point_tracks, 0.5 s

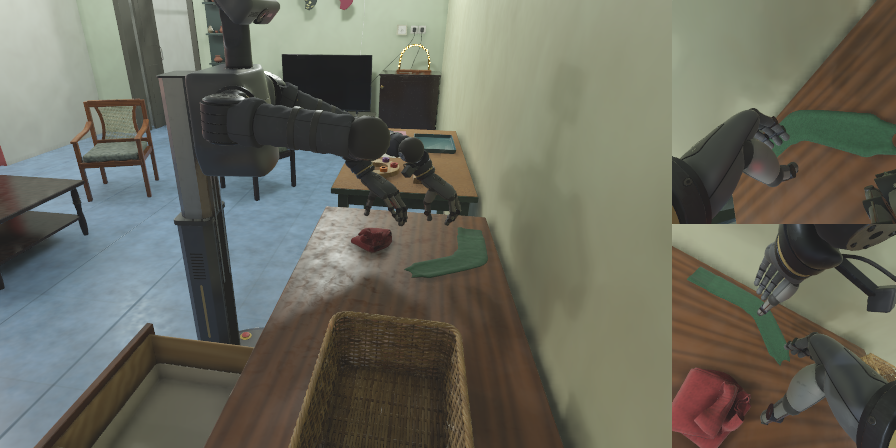R 144 -24 1246, 2 91 41, 87 19 -46, 96, tips 15 -12 123, 21 105 124, 4 106 125, -12 107 121, -28 104 102. L 307 -16 1262, 0 87 49, -92 -19 35, 37, tips 15 -21 124, 21 -72 126, 4 -72 125, -12 -73 121, -28 -75 109. Base. Camera 1445, 0 -90 -43
0: (384.9, 176.0, 1.196)
1: (366.1, 211.6, 1.273)
2: (402.4, 218.6, 1.219)
3: (0.015, -0.012, 0.123)
4: (0.021, 0.105, 0.124)
5: (0.004, 0.106, 0.125)
6: (-0.012, 0.107, 0.121)
7: (-0.028, 0.104, 0.102)
10: (442.7, 180.6, 1.203)
11: (428.4, 216.0, 1.272)
12: (447.5, 219.5, 1.252)
13: (0.015, -0.021, 0.124)
14: (0.021, -0.072, 0.126)
15: (0.004, -0.072, 0.125)
16: (-0.012, -0.073, 0.121)
17: (-0.028, -0.075, 0.109)
base: (0.000, 0.000, 0.000)

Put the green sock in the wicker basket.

0: (373.8, 178.3, 1.294)
1: (357.5, 210.9, 1.373)
2: (390.1, 217.8, 1.315)
4: (0.021, 0.106, 0.124)
10: (467.2, 191.6, 1.219)
11: (453.2, 228.4, 1.276)
12: (473.1, 229.9, 1.263)
13: (0.014, -0.020, 0.124)
14: (0.021, -0.073, 0.125)
17: (-0.027, -0.075, 0.109)
